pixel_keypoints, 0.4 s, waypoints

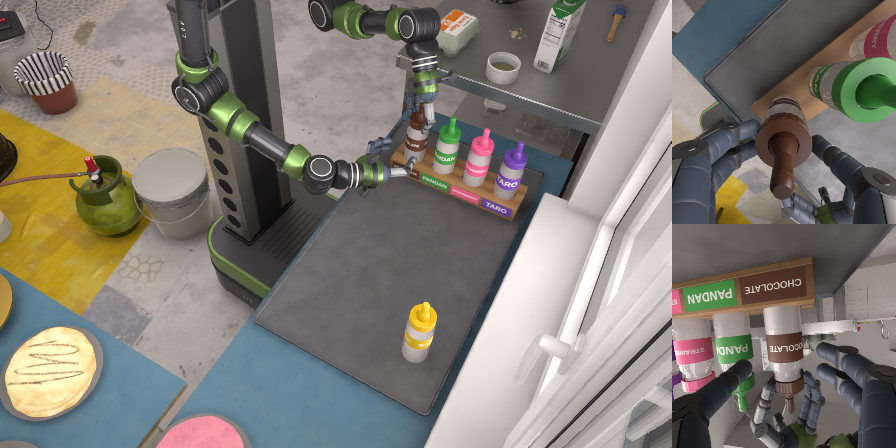R 157 -179 1423, 65 -46 61, -75 -52 41, 64, tips 0 -41 145, 12 40 147, -12 40 147. L 210 -262 1416, 1 61 79, 28 76 -58, 47, tips 0 33 145, 12 -32 146, -12 -30 146. Base. Camera 1137, -1 -61 -79

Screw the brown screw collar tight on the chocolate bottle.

R531422499575407498546381500t500500500i500501500m500501500 L587286500582360498582328503t500504500i500496500m500493500 B500500500
